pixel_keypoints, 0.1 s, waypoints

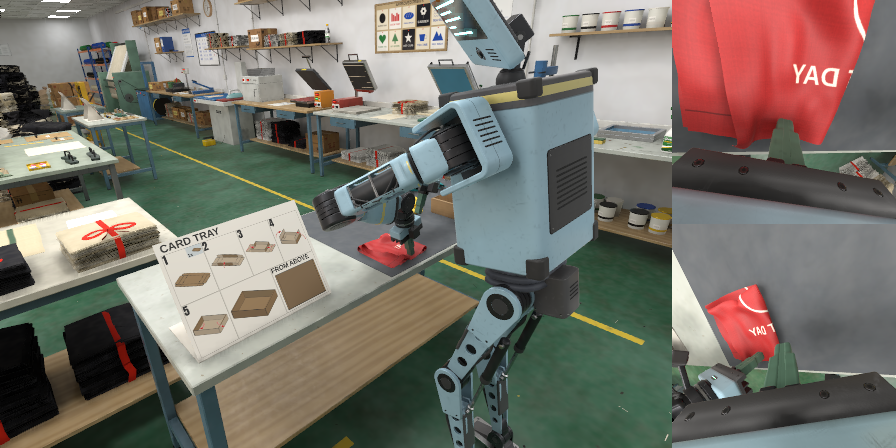R 304 -51 1493, -22 96 18, 73 4 68, 0. L 258 94 1406, 25 81 53, 72 -53 45, 0. Base. Camera 1474, -5 -92 -40

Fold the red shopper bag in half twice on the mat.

R589430500578478498584478503 L566498499 B500501500
